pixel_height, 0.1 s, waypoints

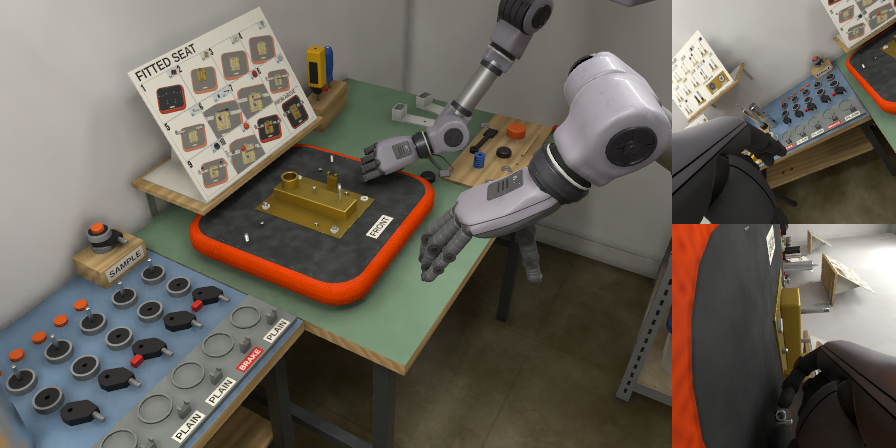R 46 835 1250, -67 61 42, -67 -25 -70, 6, tips 15 32 109, 22 61 110, 5 44 75, -11 40 66, -27 37 60. L 155 494 542, -2 100 -8, 97 0 -25, 96, tips 15 12 123, 26 -105 124, 5 -106 125, -16 -106 122, -40 -102 103. Base. Camera 893, -2 62 79, 100 3 0

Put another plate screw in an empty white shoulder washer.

R365174055500500500501t500500500i500500501m500500500r500500501l500500500 L481265399501500500500t500500500i500500500m500500500l500500500 B500500500
